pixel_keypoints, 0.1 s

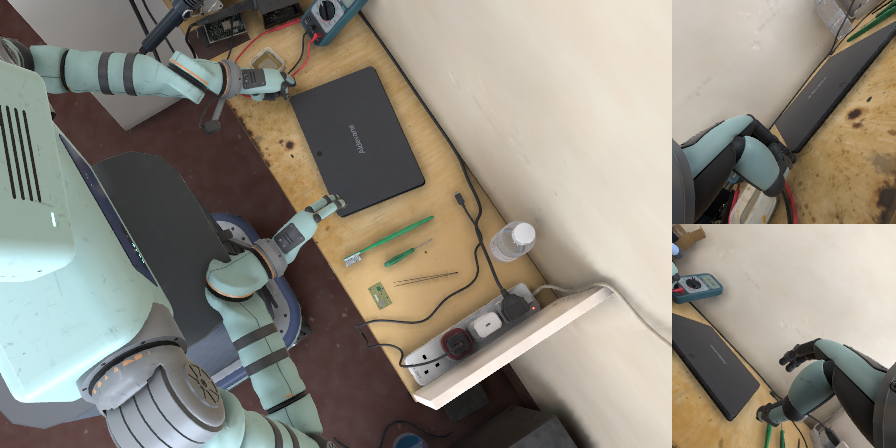R -19 -14 1167, 51 -22 83, 61 -58 -53, 60, tips 12 4 104, 20 76 105, 5 76 105. L -94 -236 1300, 34 11 93, -92 26 31, 0, tips 18 -37 67, 15 -39 104, 5 -37 62. Base. Camera 1242, 0 -19 -98

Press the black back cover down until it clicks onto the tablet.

R447511500472508501503463499t500500500i500500500m500500500 L421279499t500500500i500499501m500500500 B500500500
